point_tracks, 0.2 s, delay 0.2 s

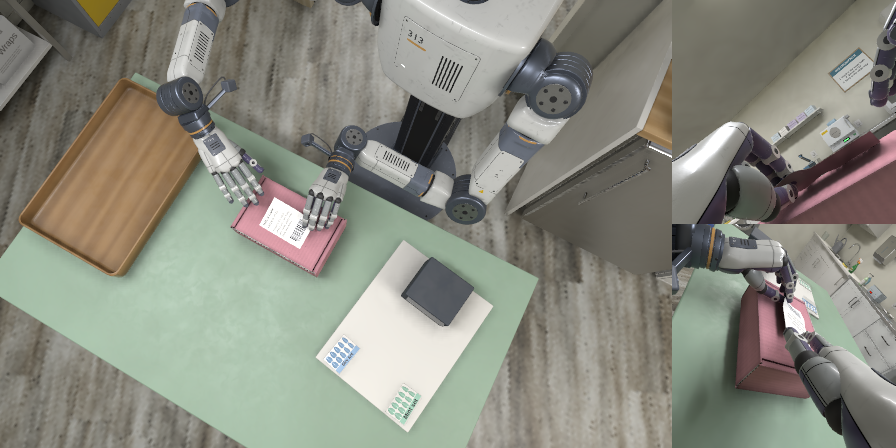R -237 -130 1032, 8 34 94, 58 75 -32, 29, tips 55 104 74, 27 143 97, 4 153 102, -17 145 97, -40 123 85. L -63 -3 988, -33 90 27, 19 -22 96, 0, tips 15 -41 124, 21 -53 125, 4 -52 126, -12 -47 122, -28 -49 110. Base. Camera 1055, -1 -23 -97
0: (221.6, 144.8, 0.920)
1: (233.0, 162.8, 1.040)
2: (243.1, 177.0, 1.025)
3: (0.055, 0.104, 0.074)
4: (0.027, 0.143, 0.097)
5: (0.004, 0.153, 0.102)
6: (-0.017, 0.145, 0.097)
7: (-0.040, 0.123, 0.085)
10: (324.8, 173.7, 0.956)
11: (309.2, 220.8, 0.998)
12: (307.1, 222.6, 0.978)
13: (0.015, -0.041, 0.124)
14: (0.021, -0.053, 0.125)
15: (0.004, -0.052, 0.126)
16: (-0.012, -0.047, 0.122)
17: (-0.028, -0.049, 0.110)
base: (0.000, 0.000, 0.000)

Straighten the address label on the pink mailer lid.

0: (236.3, 154.8, 0.940)
1: (245.9, 171.3, 1.061)
2: (256.1, 185.3, 1.045)
7: (-0.039, 0.123, 0.086)
10: (324.0, 173.5, 0.953)
11: (308.7, 220.8, 0.995)
12: (306.6, 222.7, 0.975)
13: (0.015, -0.040, 0.124)
14: (0.021, -0.054, 0.125)
15: (0.004, -0.054, 0.126)
16: (-0.012, -0.048, 0.122)
17: (-0.027, -0.050, 0.110)
